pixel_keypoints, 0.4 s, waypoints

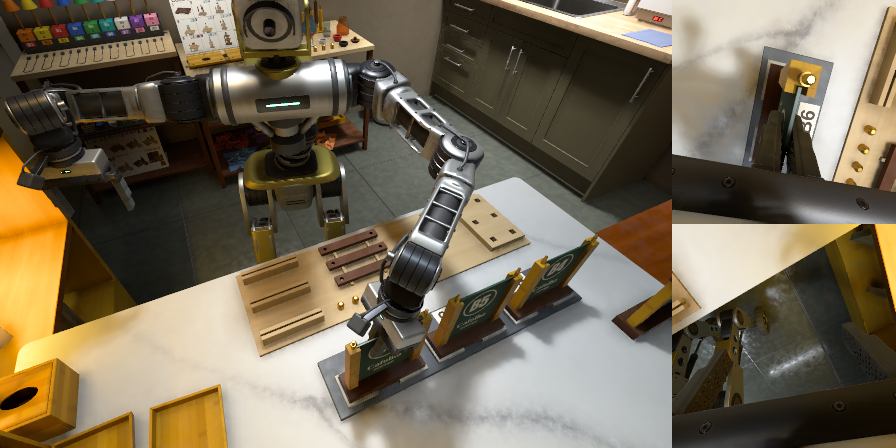R -489 -36 720, 1 70 71, -99 12 -10, 110. L 70 220 627, -20 75 63, -41 -65 65, 7. Base. Camera 1512, -1 -71 -71

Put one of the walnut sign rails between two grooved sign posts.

R231400499 L558620497531663510544699486 B500500500
